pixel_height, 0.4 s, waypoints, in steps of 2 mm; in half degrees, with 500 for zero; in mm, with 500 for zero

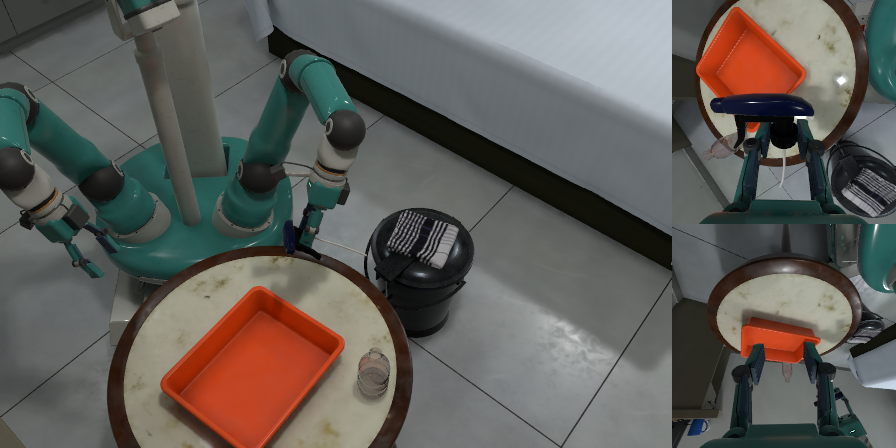R -437 957 734, 45 88 -13, 28 0 96, 50. L -58 966 801, -33 90 -29, -10 28 96, 32. Camera 1682, 0 76 65, 100 0 0

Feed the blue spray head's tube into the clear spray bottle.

R102258362500500500500 L319248366490483530468
